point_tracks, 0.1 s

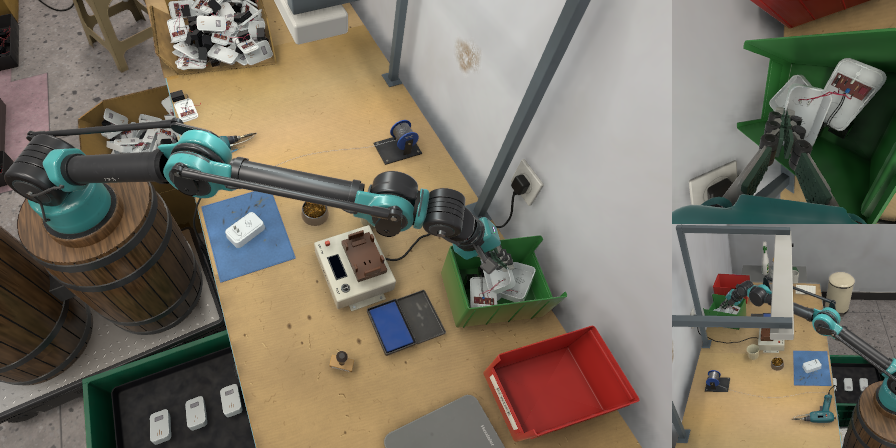R 379 88 1012, 68 43 60, -73 42 53, 1. Camera 1028, -1 -53 -85
0: (477.9, 240.8, 0.940)
1: (508.4, 260.7, 1.006)
2: (499.9, 264.2, 1.017)

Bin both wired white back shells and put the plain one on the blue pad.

0: (477.2, 242.9, 0.949)
1: (506.9, 262.8, 1.016)
2: (498.7, 266.1, 1.026)
